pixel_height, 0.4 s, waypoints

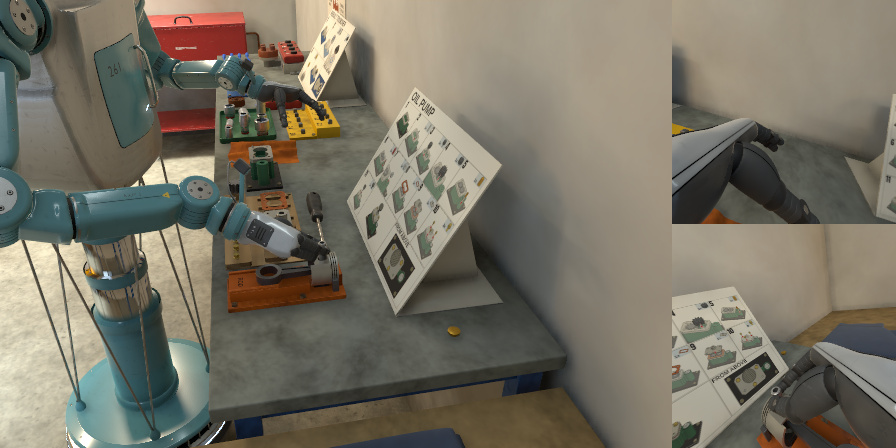R -35 502 787, 68 56 48, 58 0 -82, 1, tips 16 36 124, 16 59 125, 7 45 63. L -90 456 1330, 50 57 -65, -79 0 -62, 96, tips 15 12 123, 21 -106 124, 4 -106 125. Base. Camera 588, -1 50 86, 100 1 0

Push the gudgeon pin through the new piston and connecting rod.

R318245090500500501499t500509497i501493497m500500500 L303117133t500500500 B500500500
